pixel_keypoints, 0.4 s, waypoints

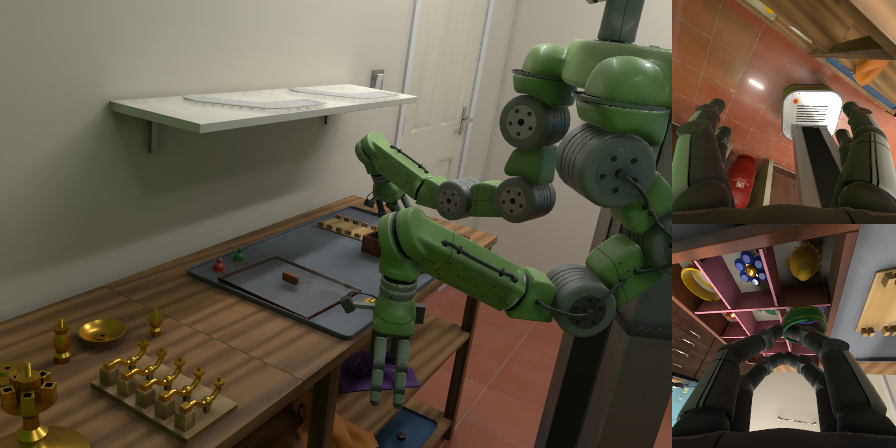R 185 -9 1798, 34 77 53, -68 -19 71, 0, tips 18 -7 146, 18 7 146, -18 5 146, -18 -6 145. L 84 253 1046, -11 94 33, 4 -32 95, 126, tips 18 74 147, 18 -74 147, -18 -74 147, -18 74 147. Base. Camera 657, 11 -94 -33

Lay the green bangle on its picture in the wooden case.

R596443536611497518608495520t500511495i500484492m500487493r500513493 L557626500 B500500500
